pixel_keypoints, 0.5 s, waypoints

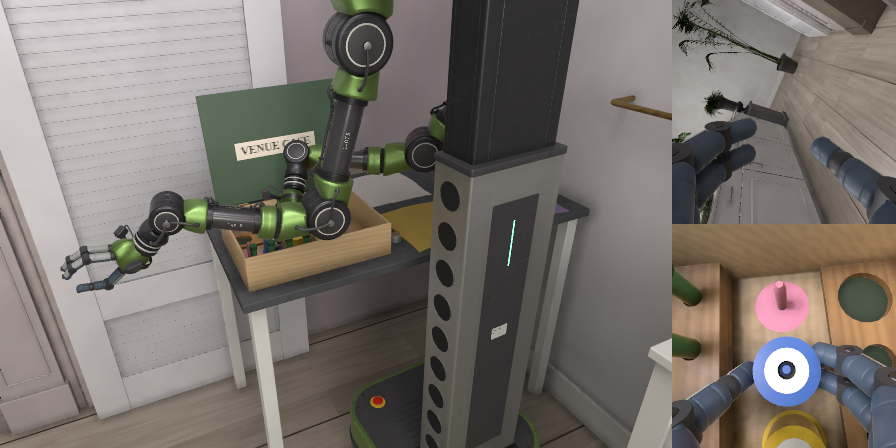R -172 41 1378, -43 87 24, -40 -42 82, 41, tips 0 -28 145, 12 29 147, -12 30 146. L -544 115 1054, -88 41 -25, 9 65 76, 44, tips 0 31 146, 12 -30 147, -12 -30 146. Base. Camera 715, -4 -88 -46

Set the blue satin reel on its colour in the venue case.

R454469504440532508435520500t500515496i500486497m500486497 L297544499250595502234566498t500500500i500499500m500499500 B500500500
